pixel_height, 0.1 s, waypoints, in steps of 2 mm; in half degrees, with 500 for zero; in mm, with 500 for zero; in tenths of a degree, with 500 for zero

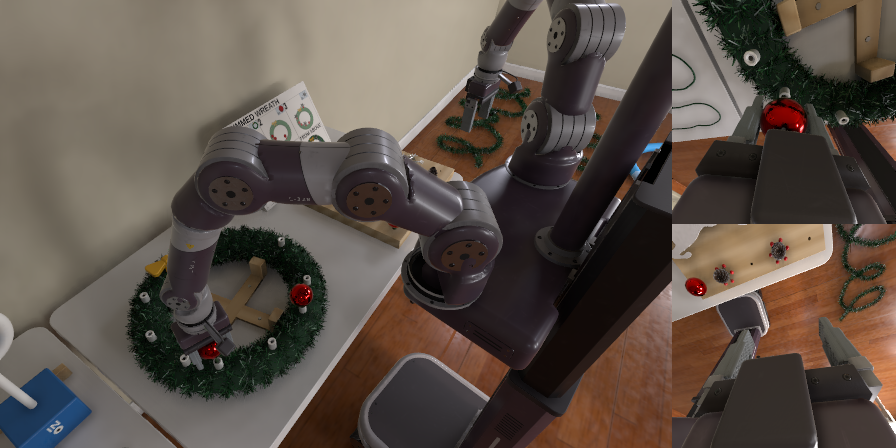R 405 587 1038, 0 100 0, 67 0 74, 94. L -250 765 406, 1 100 0, 81 0 59, 56. Base. Camera 1652, 0 70 72, 100 0 0

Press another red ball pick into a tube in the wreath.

R474119533500500500500 L213352443499500500490 B500501501
